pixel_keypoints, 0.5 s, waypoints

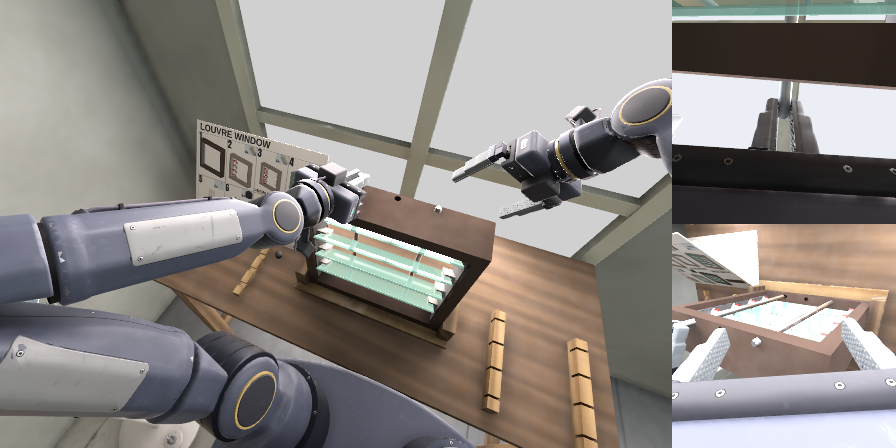R 259 -52 516, -45 28 85, 81 52 27, 110. L 43 -85 549, 58 -37 73, -79 -48 38, 11. Base. Camera 751, 0 -62 -78

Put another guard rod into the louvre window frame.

R721407499 L482462507516429505527438509 B500500500
